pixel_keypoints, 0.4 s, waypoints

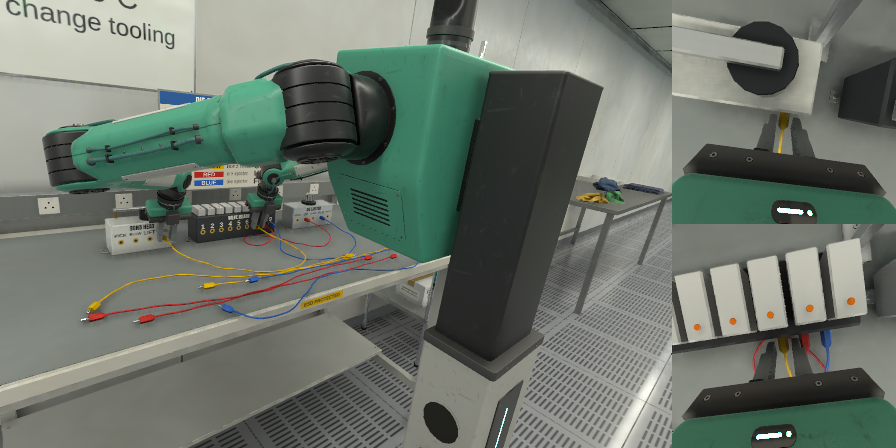R -269 2 1291, -33 79 52, 75 -12 65, 23. L -498 36 1095, -34 78 53, 76 -10 64, 22. Base. Camera 457, 11 -95 -29

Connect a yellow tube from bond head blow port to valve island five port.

R432450489420494494428493488 L336457486336507485323510481
